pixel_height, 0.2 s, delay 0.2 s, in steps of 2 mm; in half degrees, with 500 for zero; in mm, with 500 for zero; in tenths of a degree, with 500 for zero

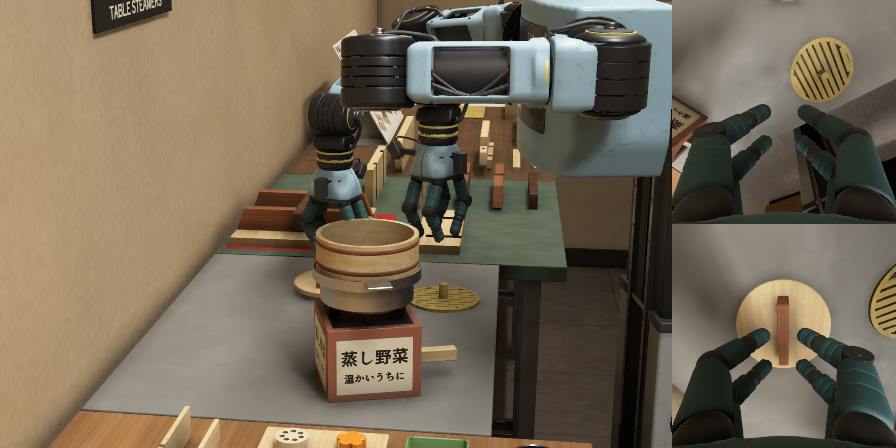R -5 544 1784, 0 100 0, 85 0 -52, 25, tips 19 -21 131, 19 21 131, -19 21 131, -19 -21 131. L 152 476 1648, 1 100 -1, 65 0 76, 25, tips 18 21 131, 19 -20 131, -19 -21 131, -19 20 131. Base. Camera 1471, 0 27 96, 100 1 0

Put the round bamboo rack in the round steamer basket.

R334244464500500500501t500500500i500500500m500500500r500500500 L450256464502538501501t500501500i500500500m500500500r500500500 B500500500
